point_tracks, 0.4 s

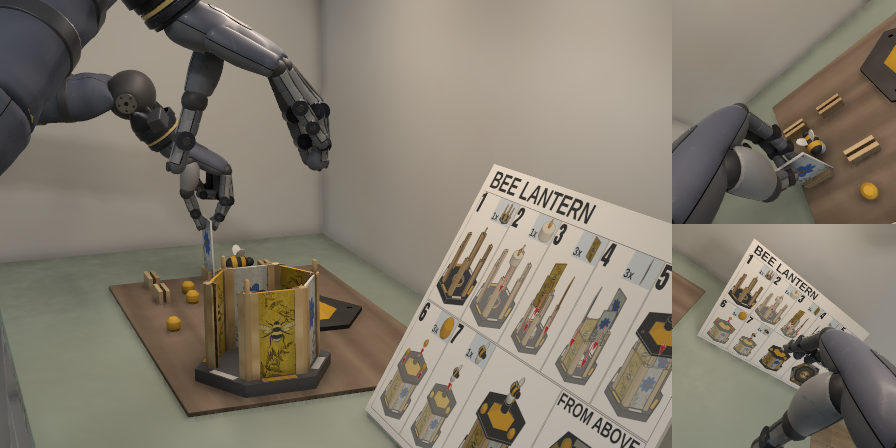R -78 -58 966, 1 98 22, 97 -7 25, 96, tips 15 -12 123, 21 106 124, 4 106 125, -13 107 122, -28 104 102. L -194 -5 1700, 1 98 22, -94 9 -33, 1, tips 15 -36 124, 24 -53 125, 6 -52 125, -10 -40 66, -21 -39 60. Camera 470, -1 -98 -22
0: (240.6, 14.3, 0.940)
1: (177.1, 159.1, 0.952)
2: (309.8, 152.3, 0.981)
3: (0.015, -0.012, 0.123)
4: (0.021, 0.106, 0.124)
5: (0.004, 0.106, 0.125)
6: (-0.013, 0.107, 0.122)
7: (-0.028, 0.104, 0.102)
10: (204.2, 141.4, 1.674)
11: (200.5, 220.4, 1.697)
12: (214.0, 219.2, 1.704)
13: (0.015, -0.036, 0.124)
14: (0.024, -0.053, 0.125)
15: (0.006, -0.052, 0.125)
16: (-0.010, -0.040, 0.066)
17: (-0.021, -0.039, 0.060)

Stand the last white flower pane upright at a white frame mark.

0: (240.7, 14.3, 0.940)
1: (177.2, 159.1, 0.952)
2: (309.9, 152.3, 0.981)
10: (203.6, 113.8, 1.661)
11: (200.2, 193.8, 1.684)
12: (213.1, 192.7, 1.690)
13: (0.016, -0.047, 0.120)
14: (0.023, -0.050, 0.124)
15: (0.006, -0.048, 0.123)
16: (-0.010, -0.040, 0.061)
17: (-0.020, -0.039, 0.055)
